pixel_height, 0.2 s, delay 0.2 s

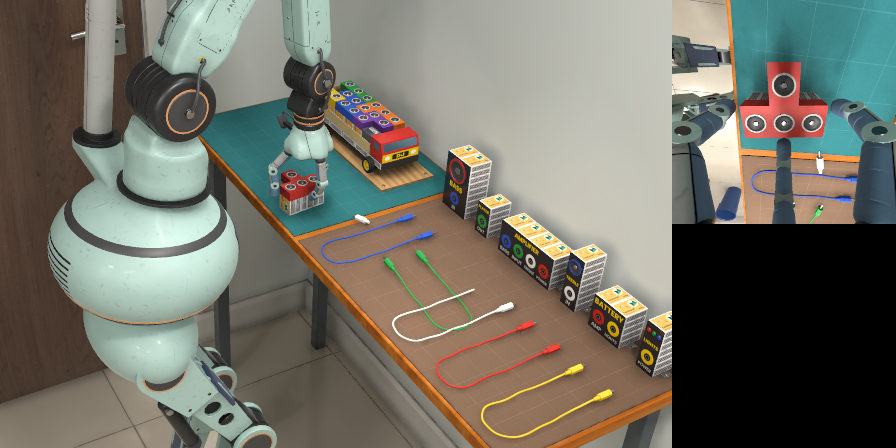R -13 1055 1667, 1 100 1, 99 -1 11, 83, tips 0 -67 146, 57 33 147, -14 8 147. Base. Camera 1104, 2 56 83, 100 -4 0

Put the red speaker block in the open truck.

R307189049500500500477t500515500i489494500m510495497
